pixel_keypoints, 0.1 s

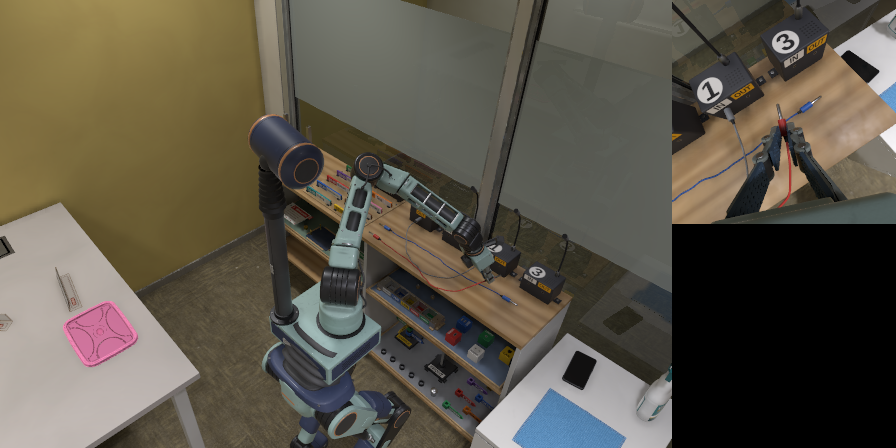R 516 178 1768, 44 56 70, 39 59 -71, 12. Base. Camera 1351, -1 -77 -63

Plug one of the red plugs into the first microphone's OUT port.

R642550506647572506650577512 B500500500
